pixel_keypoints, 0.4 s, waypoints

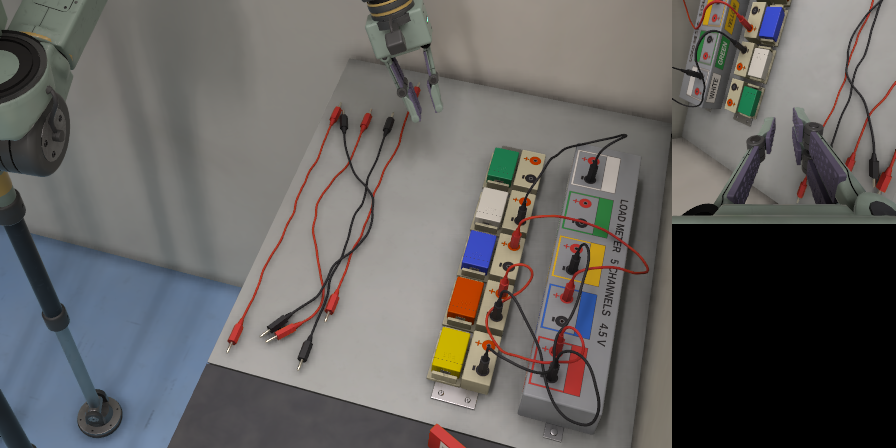R 133 -181 1413, 35 82 45, -93 25 27, 22. Base. Camera 1084, -1 -64 -77

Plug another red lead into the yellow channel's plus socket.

R578192541591287565565283563 B500500500
